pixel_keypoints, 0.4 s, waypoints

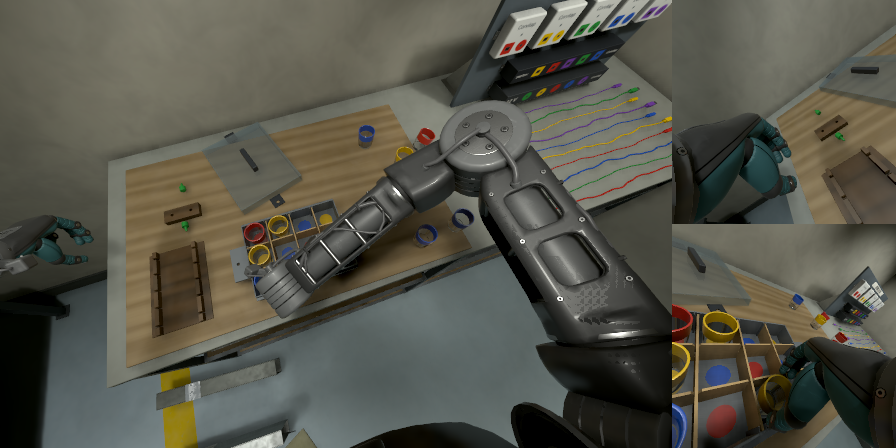R -49 92 637, 1 40 91, 44 -82 36, 58, tips 15 10 124, 24 83 125, 7 83 125, -10 41 63. L -525 51 522, 0 41 91, 33 86 -38, 27, tips 15 -26 124, 23 -68 125, 6 -68 125, -10 -40 66. Base. Camera 699, 0 -40 -91

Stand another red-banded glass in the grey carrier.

R486510457482562460494514469t500498500i500502500m499501500r500499502 L179501500246553498247518502t500500500i500500500m500500500r500500500 B500500500
